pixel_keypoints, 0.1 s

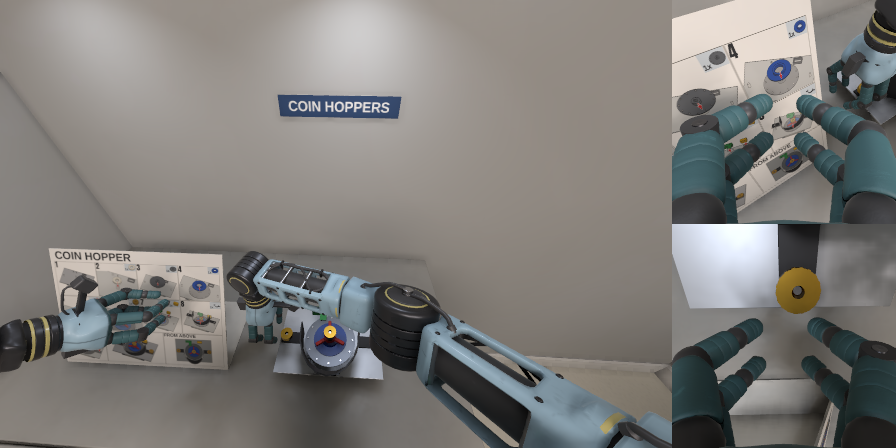R -173 271 611, 0 78 62, -6 62 -78, 34, tips 19 -24 131, 19 27 132, -19 23 131, -19 -24 131. L -370 171 480, 46 2 89, 83 35 -43, 18, tips 18 17 130, 19 -17 131, -19 -17 131, -19 17 131. Base. Camera 664, 0 -78 -63

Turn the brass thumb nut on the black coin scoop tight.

R431631458442656460437684468t500500500i500497499m500500500r500501500 L235656499325631497315615502t500500500i500499500m500500500r500500500 B500500500
